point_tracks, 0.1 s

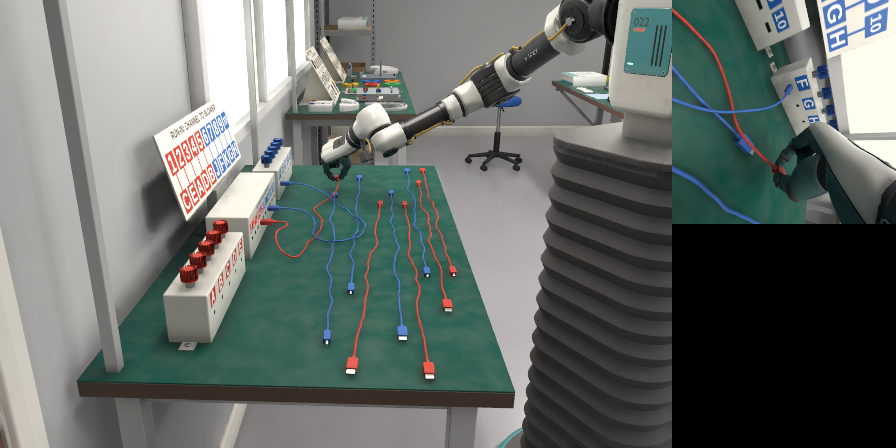R 2 -135 1689, 5 61 79, -100 -2 8, 0, tips 14 36 124, 19 56 126, 6 44 63, -10 41 57, -21 41 52. Base. Camera 507, -1 -94 -35
0: (333.2, 144.7, 1.594)
1: (339.2, 175.1, 1.688)
2: (332.1, 175.0, 1.690)
3: (0.014, 0.036, 0.124)
4: (0.019, 0.056, 0.126)
5: (0.006, 0.044, 0.063)
6: (-0.010, 0.041, 0.057)
7: (-0.021, 0.041, 0.052)
base: (0.000, 0.000, 0.000)

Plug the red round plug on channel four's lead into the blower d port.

0: (342.3, 143.9, 1.547)
1: (348.1, 175.2, 1.641)
2: (340.7, 175.2, 1.643)
3: (0.019, 0.052, 0.119)
4: (0.019, 0.040, 0.120)
5: (0.006, 0.045, 0.063)
6: (-0.010, 0.043, 0.056)
7: (-0.021, 0.041, 0.051)
